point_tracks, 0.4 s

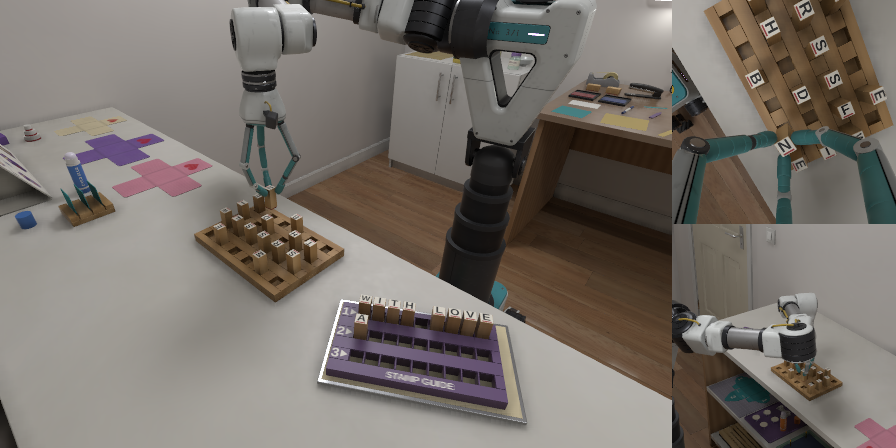R -137 -75 799, -1 83 56, -99 -9 13, 18, tips 0 -15 200, 14 8 199, -13 8 200. Base. Camera 477, 0 -83 -56
0: (263.6, 131.6, 0.733)
1: (278.1, 187.8, 0.797)
2: (260.5, 186.3, 0.802)
3: (0.000, -0.015, 0.200)
4: (0.014, 0.008, 0.199)
5: (-0.013, 0.008, 0.200)
base: (0.000, 0.000, 0.000)

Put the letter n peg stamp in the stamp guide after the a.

0: (281.2, 132.8, 0.654)
1: (292.2, 193.2, 0.724)
2: (279.7, 195.1, 0.718)
3: (0.000, -0.011, 0.198)
4: (0.008, 0.004, 0.197)
5: (-0.007, 0.004, 0.197)
